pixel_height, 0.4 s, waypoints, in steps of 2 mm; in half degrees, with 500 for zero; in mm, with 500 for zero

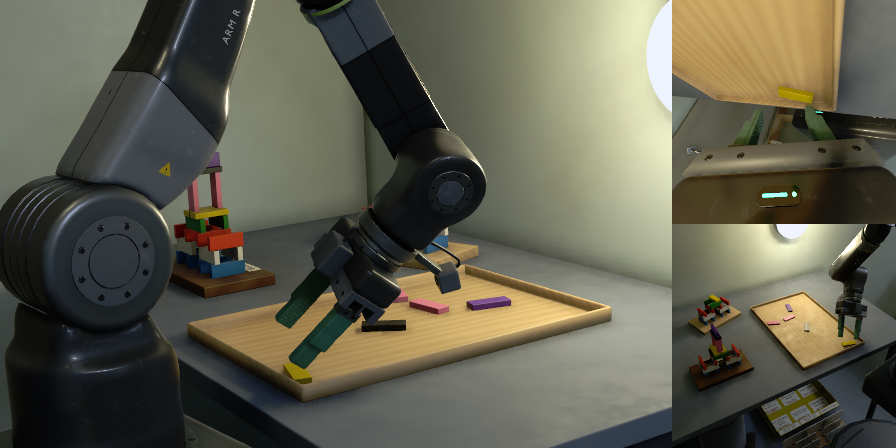R -59 344 1097, -69 72 10, 22 34 -91, 60. Camera 1194, -1 20 98, 100 5 0

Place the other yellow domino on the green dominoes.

R301342421464500491500
